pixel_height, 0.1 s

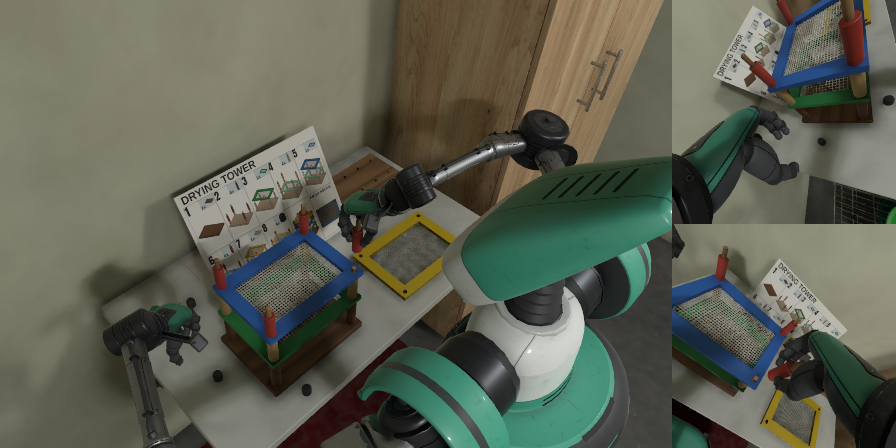R 59 843 788, 0 100 1, -77 -1 64, 14, tips 14 33 124, 23 61 125, 5 63 125, -11 43 56, -22 42 51. L -277 946 595, -1 100 0, -18 -1 -98, 46, tips 15 -16 124, 24 -77 125, 6 -77 125, -10 -40 65, -21 -39 59. Base. Camera 1139, 1 71 70, 100 -2 0

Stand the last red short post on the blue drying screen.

R354246285499497500486t500514495i499495498m500492497r500500500l501499500 L184345192500500500501t500500500m500500500r500500500l500500499 B500500500
